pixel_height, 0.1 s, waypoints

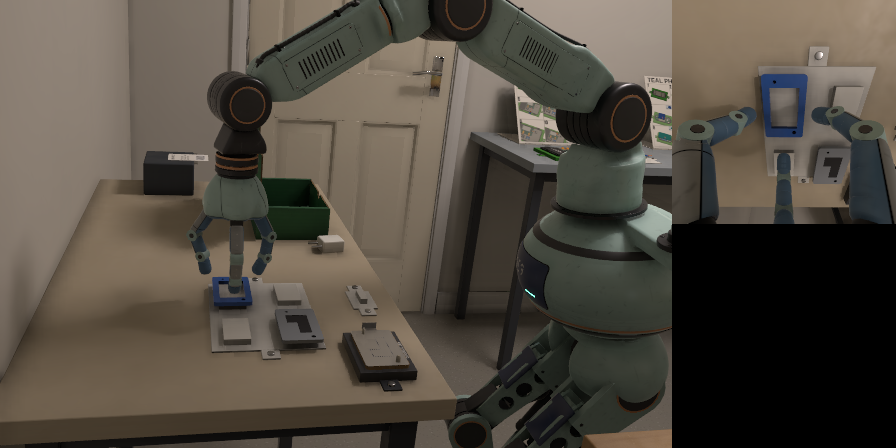R -122 386 899, 0 100 0, 95 0 -31, 71, tips 0 -44 146, 38 22 147, -38 22 146. Camera 439, 3 32 95, 100 -8 0

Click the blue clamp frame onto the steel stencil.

R231285029500500500501i500501500m500500500
